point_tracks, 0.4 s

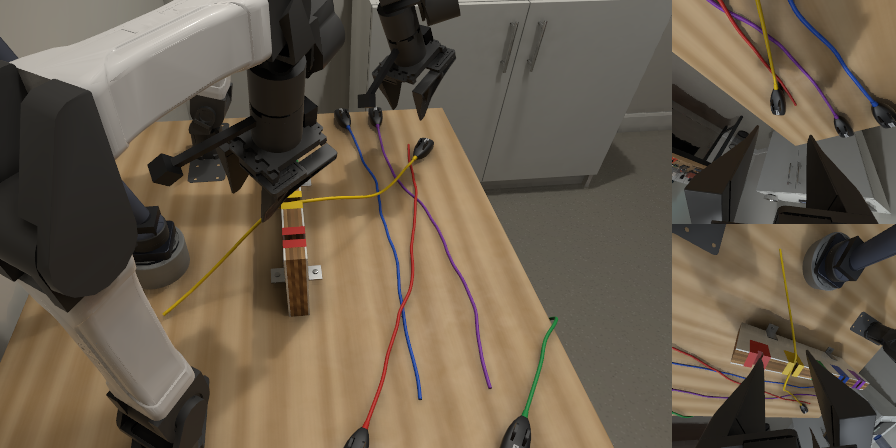R -106 -30 618, -9 53 85, -70 -64 32, 55. L 131 -212 921, 35 50 79, -69 -43 58, 62. Camera 1368, 1 -72 -69
0: (243.5, 133.2, 0.517)
1: (269.4, 218.1, 0.606)
2: (230.3, 180.4, 0.630)
10: (388.7, 58.3, 0.826)
11: (389.1, 101.4, 0.945)
12: (423.7, 114.7, 0.897)

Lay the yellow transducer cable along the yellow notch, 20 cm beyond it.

done
